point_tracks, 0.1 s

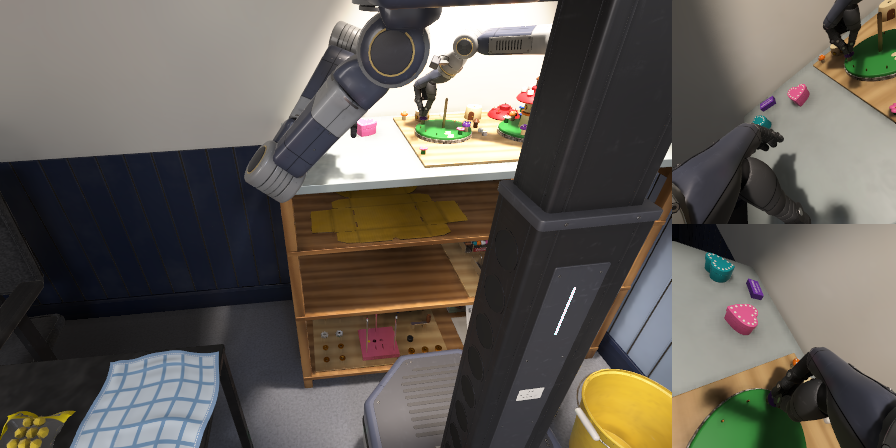R 273 -352 1191, 3 83 56, -65 -41 64, 0, tips 15 41 124, 23 47 124, 5 48 123, -10 40 63, -21 39 56. L 36 -252 969, 4 83 55, 11 55 -83, 96, tips 15 12 123, 21 -106 124, 4 -106 125, -13 -107 122, -28 -104 102. Base. Camera 1303, -3 -83 -55
0: (426.4, 70.2, 1.124)
1: (424.9, 111.3, 1.185)
2: (419.8, 109.9, 1.198)
3: (0.015, 0.041, 0.124)
4: (0.023, 0.047, 0.124)
5: (0.005, 0.048, 0.123)
6: (-0.010, 0.040, 0.063)
7: (-0.021, 0.039, 0.056)
10: (348.3, 74.7, 0.903)
11: (352.5, 132.0, 0.921)
12: (345.9, 116.9, 1.018)
13: (0.015, 0.012, 0.123)
14: (0.021, -0.106, 0.124)
15: (0.004, -0.106, 0.125)
16: (-0.013, -0.107, 0.122)
17: (-0.028, -0.104, 0.102)
base: (0.000, 0.000, 0.000)

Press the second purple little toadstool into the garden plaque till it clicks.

0: (426.3, 74.3, 1.130)
1: (425.1, 115.0, 1.190)
2: (420.0, 113.6, 1.203)
3: (0.016, 0.056, 0.118)
4: (0.022, 0.043, 0.123)
5: (0.005, 0.044, 0.122)
6: (-0.010, 0.040, 0.060)
7: (-0.020, 0.039, 0.055)
10: (348.3, 74.6, 0.904)
11: (352.5, 131.8, 0.922)
12: (345.9, 116.8, 1.019)
